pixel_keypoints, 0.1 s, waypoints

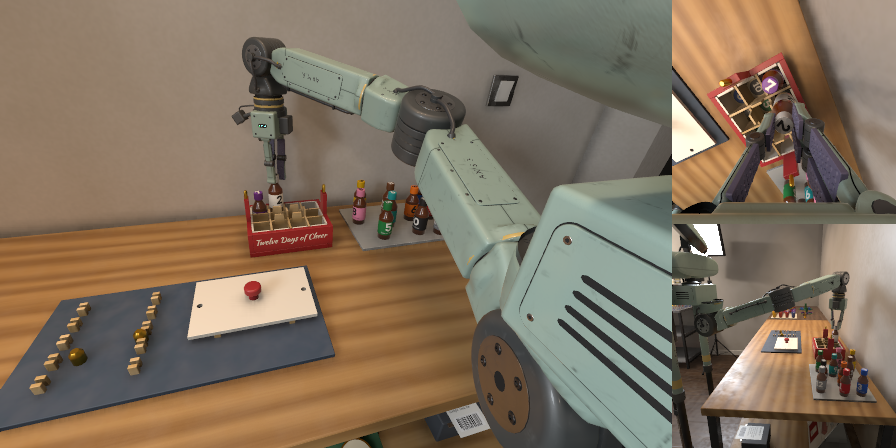R -148 -120 734, -3 87 50, 20 -48 85, 20. Base. Camera 418, 3 -87 -50

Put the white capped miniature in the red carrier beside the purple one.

R435368523436445527440439515 B500500500
